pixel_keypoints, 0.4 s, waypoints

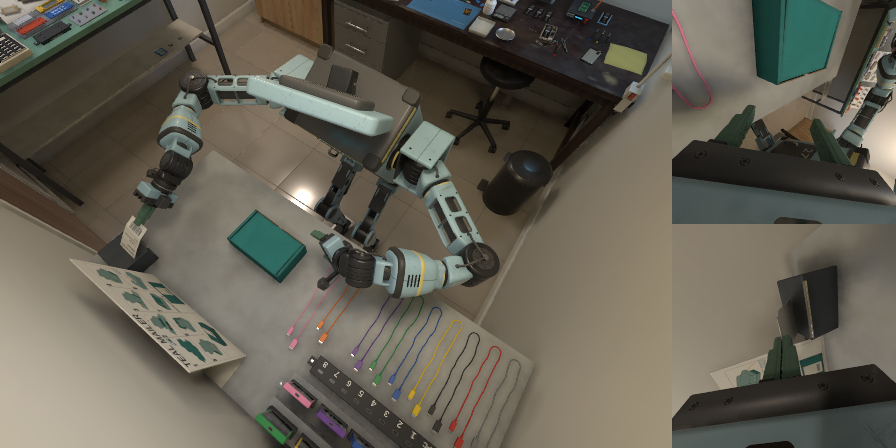R -599 -7 995, -57 82 6, 28 12 95, 0. L -43 63 966, -49 -24 84, -41 -79 -46, 78. Base. Camera 1883, -1 -44 -90

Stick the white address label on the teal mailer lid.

R368441486346489491348490483 L505550500 B500500500
